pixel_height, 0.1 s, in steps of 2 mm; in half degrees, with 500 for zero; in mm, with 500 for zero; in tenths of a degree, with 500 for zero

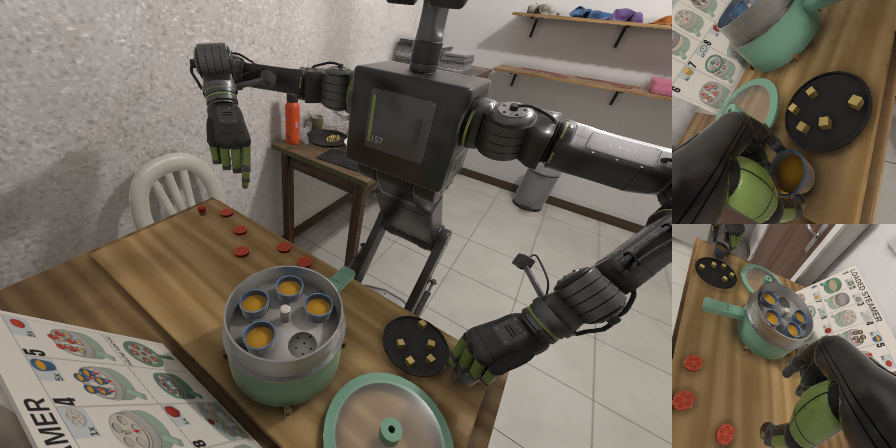R -175 311 584, 0 100 -1, 39 -1 -92, 37, tips 15 11 124, 15 82 126, 7 44 74, -10 40 66, -21 39 60. L 283 509 291, -1 100 -1, 99 1 17, 30, tips 15 -16 124, 15 -78 125, 6 -43 74, -10 -40 66, -21 -39 59. Base. Camera 1378, 5 59 81, 100 -8 0

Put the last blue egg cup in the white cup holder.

R241173534500500500501t500500500i500500500m500500500r500500499l500500500 L470365435500500500496t500498500i500502500m500500500r500500500l500500499 B500500500
